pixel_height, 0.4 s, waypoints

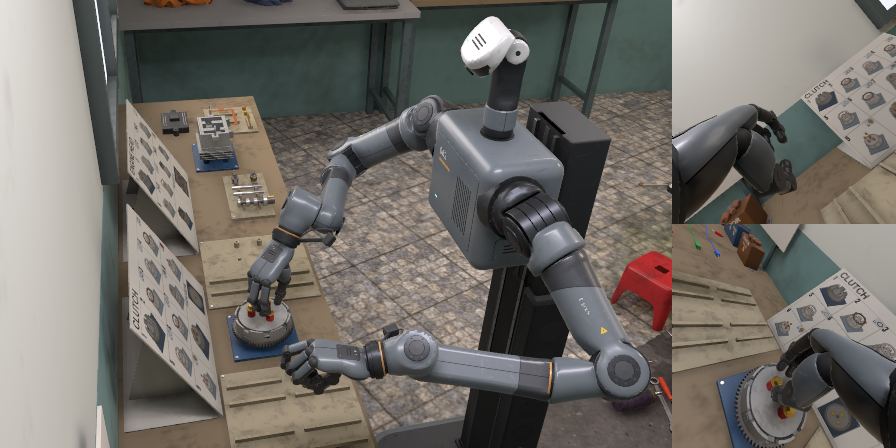R -102 1051 1259, -3 100 -5, -63 -5 -78, 23, tips 17 27 123, 25 66 124, 6 67 125, -13 40 67. L -36 956 937, -65 75 -4, 75 66 5, 13, tips 17 -26 108, 26 -67 110, 6 -44 75, -13 -40 67. Base. Camera 1154, 2 55 83, 100 -4 0

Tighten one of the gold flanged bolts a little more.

R270304101499501500499t500502500i500501500m500498499r500500500 L294380198t500500500i500500500m500500500r500500499 B500500500
